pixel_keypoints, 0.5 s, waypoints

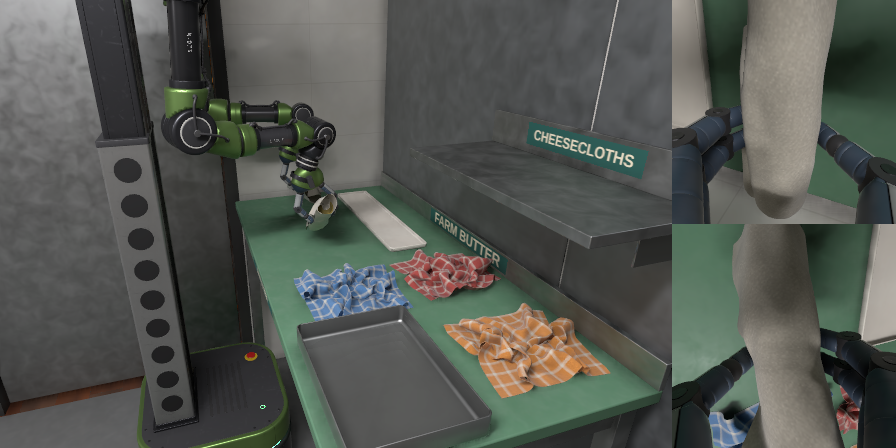R -45 -28 1310, 30 84 46, 90 -40 16, 47, tips 0 -32 145, 12 33 146, -12 32 146. L -118 -144 1592, 26 85 45, -91 37 -17, 49, tips 0 32 145, 12 -34 146, -12 -33 147. Base. Camera 1393, -1 -92 -39

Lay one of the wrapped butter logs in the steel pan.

R469425495475485497491474494t500523493i500481496m500482496 L454386496458437497472429495t500476493i500519496m500519495 B500500500
